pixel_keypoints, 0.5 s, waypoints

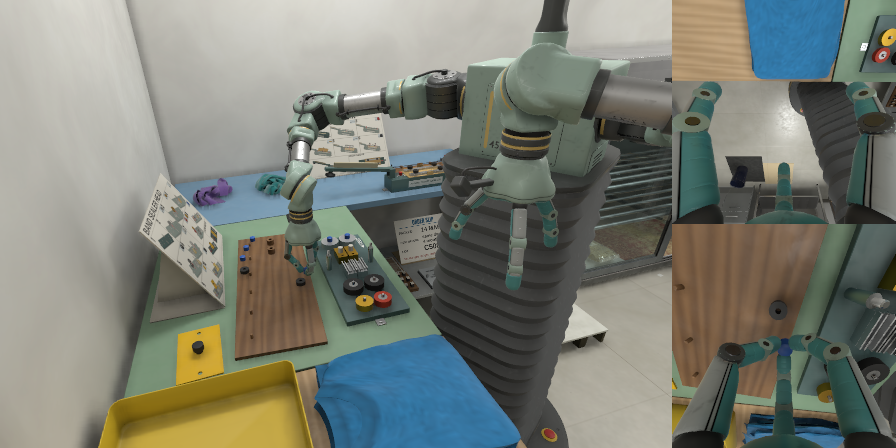R -83 120 1067, 4 89 46, 100 0 -8, 13, tips 0 -13 146, 13 7 146, -13 7 146. L 257 37 591, 4 89 46, -72 -29 63, 142, tips 0 82 147, 71 -41 147, -71 -41 147. Base. Camera 674, -4 -89 -46

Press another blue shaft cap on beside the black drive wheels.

R511508478508567480516568478t500507497i491495496m509494495 L680424500618511500725564500 B500500500
